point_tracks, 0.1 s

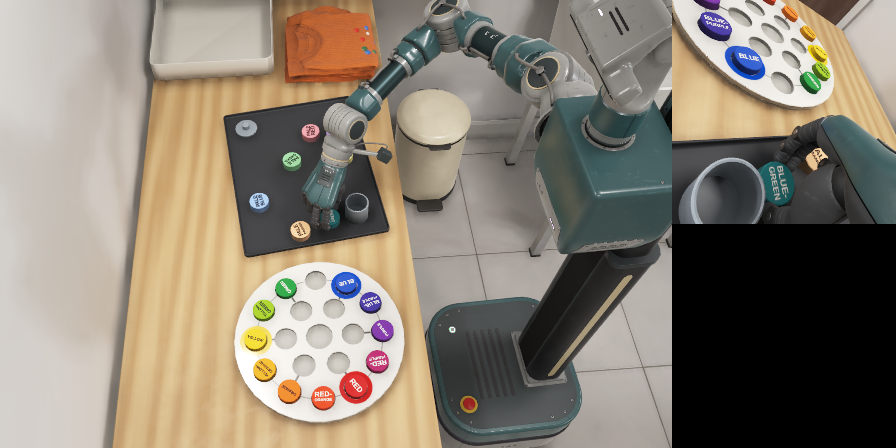R -15 -19 1443, 0 54 84, -46 75 -48, 40, tips 15 18 124, 24 74 126, 6 73 126, -10 40 66, -21 39 60. Base. Camera 1232, -1 -54 -84
0: (327.7, 182.8, 1.342)
1: (334.6, 204.7, 1.457)
2: (322.1, 224.4, 1.429)
3: (0.015, 0.018, 0.124)
4: (0.024, 0.074, 0.126)
5: (0.006, 0.073, 0.126)
6: (-0.010, 0.040, 0.066)
7: (-0.021, 0.039, 0.060)
base: (0.000, 0.000, 0.000)

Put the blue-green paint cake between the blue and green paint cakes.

0: (327.9, 182.8, 1.343)
1: (333.2, 207.1, 1.454)
2: (323.9, 221.8, 1.433)
3: (0.015, 0.020, 0.124)
4: (0.024, 0.072, 0.126)
5: (0.006, 0.072, 0.126)
